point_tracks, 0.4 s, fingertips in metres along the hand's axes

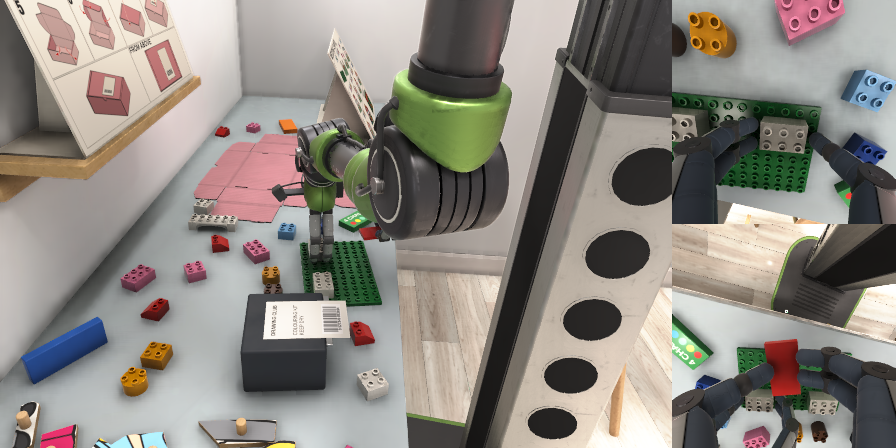R 83 14 890, -4 86 51, 26 50 -83, 21, tips 0 -18 128, 12 20 131, -12 20 132. L -33 39 934, -4 87 48, -12 -49 87, 55, tips 0 36 145, 12 -36 146, -12 -36 146. Base. Camera 1281, 3 -86 -50
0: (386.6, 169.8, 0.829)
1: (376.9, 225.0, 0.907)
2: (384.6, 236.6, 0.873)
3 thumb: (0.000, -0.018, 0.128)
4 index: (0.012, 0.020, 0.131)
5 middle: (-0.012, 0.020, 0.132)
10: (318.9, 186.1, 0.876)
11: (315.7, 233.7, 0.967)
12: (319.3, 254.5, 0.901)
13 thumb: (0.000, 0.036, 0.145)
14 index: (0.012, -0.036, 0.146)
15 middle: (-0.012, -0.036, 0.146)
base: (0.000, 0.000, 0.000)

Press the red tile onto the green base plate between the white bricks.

0: (386.5, 169.8, 0.829)
1: (378.2, 227.1, 0.901)
2: (383.1, 234.4, 0.879)
3 thumb: (0.000, -0.013, 0.126)
4 index: (0.012, 0.016, 0.129)
5 middle: (-0.012, 0.015, 0.130)
10: (318.7, 181.3, 0.870)
11: (315.4, 228.8, 0.963)
12: (319.2, 250.8, 0.894)
13 thumb: (0.000, 0.039, 0.145)
14 index: (0.012, -0.039, 0.146)
15 middle: (-0.012, -0.038, 0.146)
